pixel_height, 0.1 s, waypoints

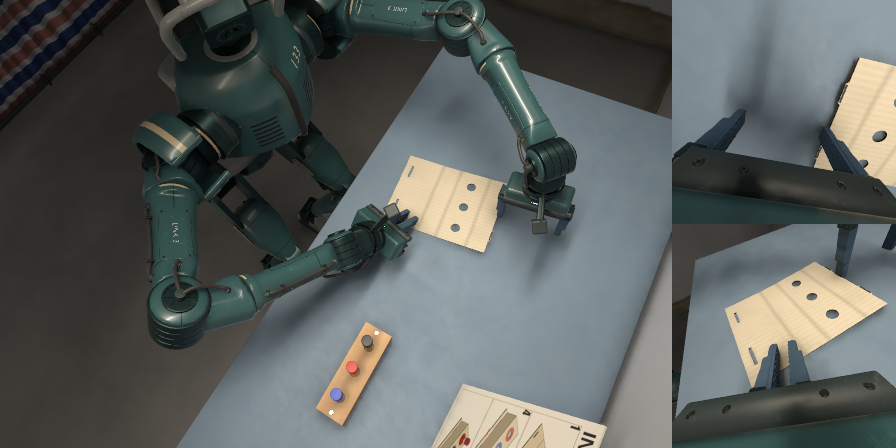R 42 890 434, 60 57 55, 69 -2 -73, 13. L 283 883 413, 7 100 -4, -89 8 45, 103. Base. Camera 907, -11 89 43, 99 12 0

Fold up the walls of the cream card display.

R406223000497501506500 L530222017500500501501 B500500500
